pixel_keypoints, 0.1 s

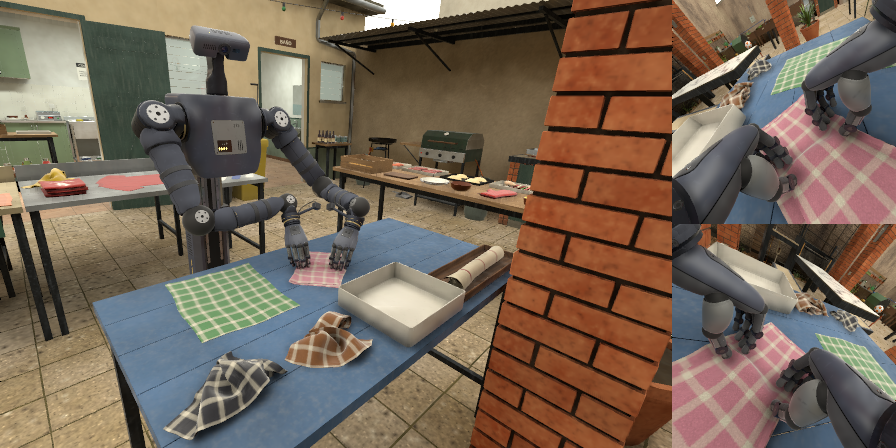R -107 135 1184, 14 94 31, 25 27 -93, 19, tips 15 29 124, 21 62 125, 4 63 125, -12 62 122, -28 64 109. L -4 140 1181, -22 92 32, 30 -25 92, 15, tips 15 -31 125, 21 -60 126, 4 -62 126, -13 -62 122, -27 -63 110. Base. Camera 529, 4 -95 -32

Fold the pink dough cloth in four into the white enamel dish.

R463509501468555497470559505t500504500i500495500m500495500r500495500l500495500 L506512501499558496497561505t500493500i500507500m500506500r500505500l500506500 B500500500
